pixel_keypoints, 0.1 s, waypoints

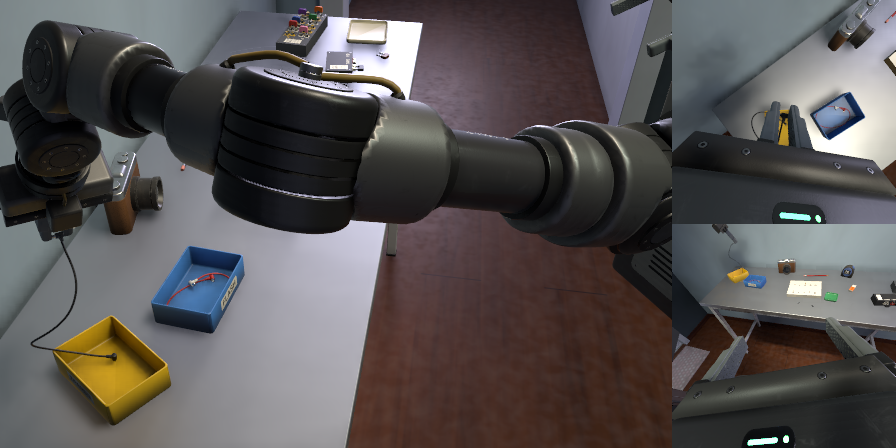R 457 -300 1072, -90 39 17, -17 -71 69, 110. L -328 3 824, -32 45 83, 84 -26 47, 13. Camera 729, 0 -79 -62

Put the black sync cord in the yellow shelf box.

R867153500 L231487508242554504224561512
